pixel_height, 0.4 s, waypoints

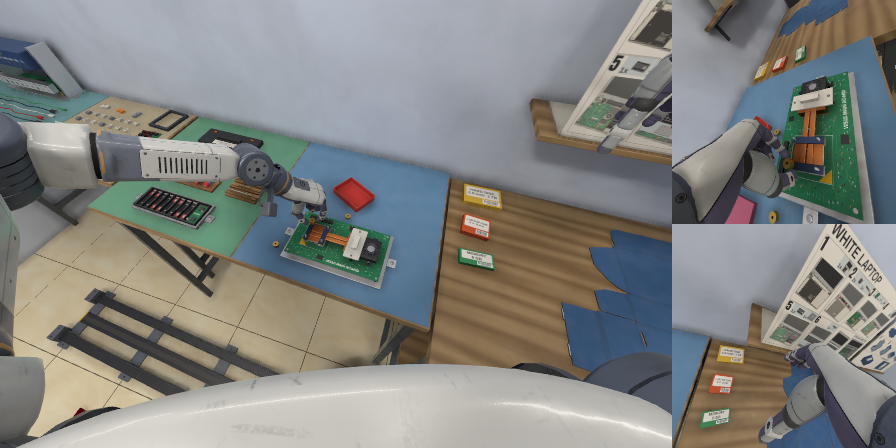R 416 208 325, 0 100 0, 73 0 68, 96, tips 15 -12 123, 21 106 124, 4 106 125, -13 107 122, -28 104 102. L -63 513 390, -1 100 0, -97 0 -26, 10, tips 15 -29 124, 15 -65 126, 7 -44 74, -10 -40 66, -21 -39 60. Base. Head -5 54. Camera 574, 0 81 59, 100 0 0

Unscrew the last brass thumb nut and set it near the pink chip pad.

R618127366 L311219059499582500501t500501501i500500500m500500500r500500500l500500500 B500500500
